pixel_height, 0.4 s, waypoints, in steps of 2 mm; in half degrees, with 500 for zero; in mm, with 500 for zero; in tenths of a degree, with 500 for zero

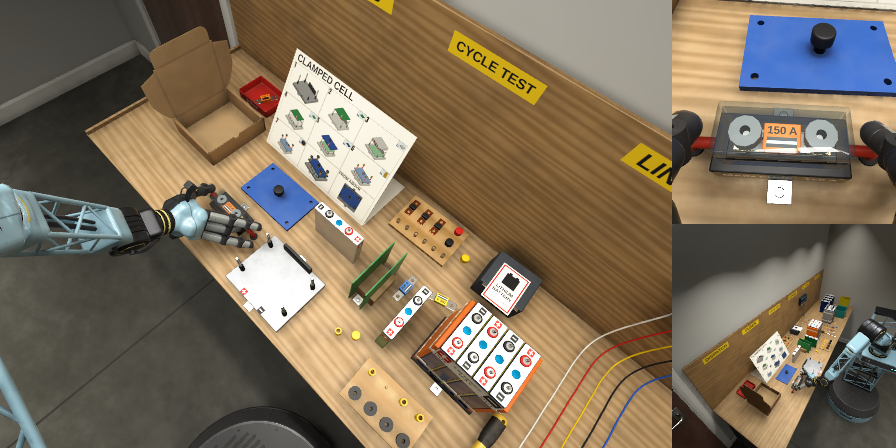R -260 868 486, 55 61 57, 72 1 -69, 127, tips 0 -78 176, 30 118 162, 0 73 178, -30 120 161. Base. Camera 1712, 4 89 45, 100 -4 0

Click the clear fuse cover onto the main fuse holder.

R218199446500501500499t500502500i500507494m500501500r500505496 B500500500
